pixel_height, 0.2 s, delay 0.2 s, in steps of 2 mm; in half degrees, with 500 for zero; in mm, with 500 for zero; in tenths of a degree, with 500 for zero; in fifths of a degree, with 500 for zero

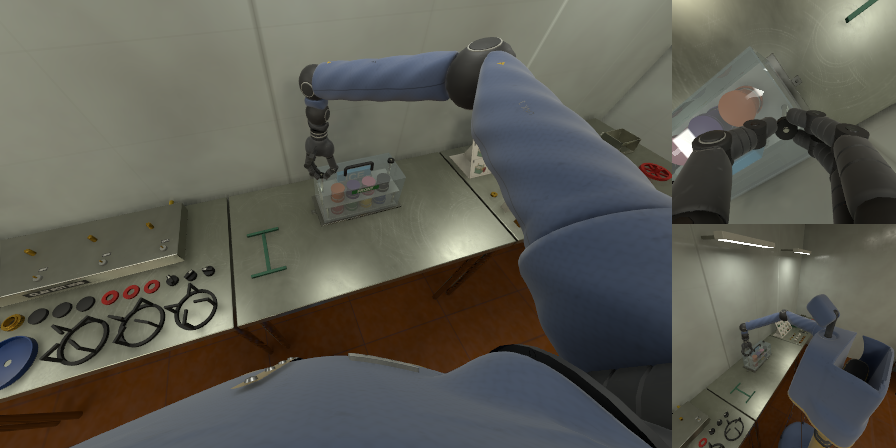R -60 682 744, 0 100 0, -93 0 36, 14, tips 0 -19 176, 15 12 176, -15 22 178. Base. Head -2 54. Camera 895, 0 81 58, 100 0 0

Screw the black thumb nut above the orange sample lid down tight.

R321172107500528500486t500521490i500491496m500481493 B500500500 E500500
